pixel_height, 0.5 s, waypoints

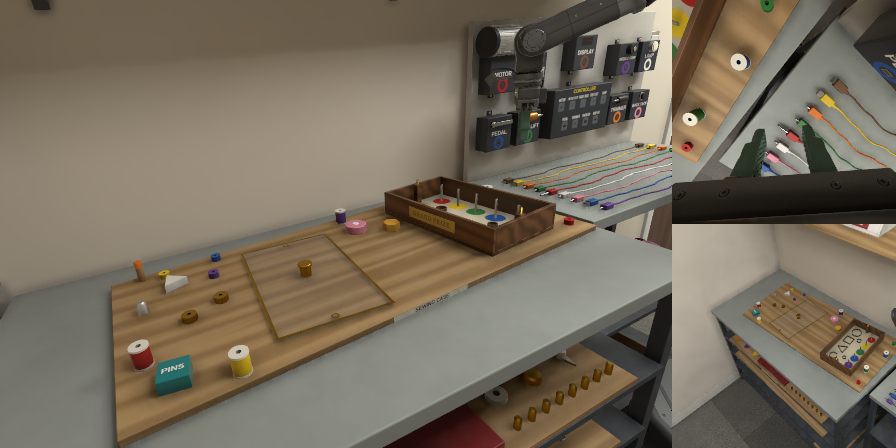R 479 210 1038, 1 100 0, 33 0 94, 40. Base. Camera 381, -3 38 93, 100 9 0

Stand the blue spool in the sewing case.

R488163107500500501500
